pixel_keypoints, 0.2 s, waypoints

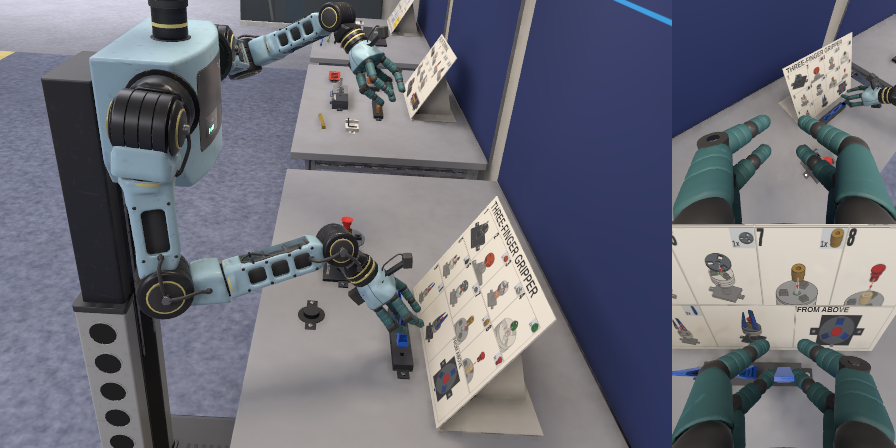R 142 185 1155, 64 66 39, 1 50 -87, 28, tips 19 -22 131, 19 22 131, -19 15 131, -19 -15 131. L 125 -300 1367, 55 83 -8, -64 36 -68, 28, tips 18 22 131, 19 -22 131, -19 -22 131, -19 22 131. Base. Camera 837, 6 -86 -50

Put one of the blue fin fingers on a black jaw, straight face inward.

R525557485557602496563622501i500501499m500487495r500513495 L524242500548307502557302498i500500500m500501500r500500500 B500500500
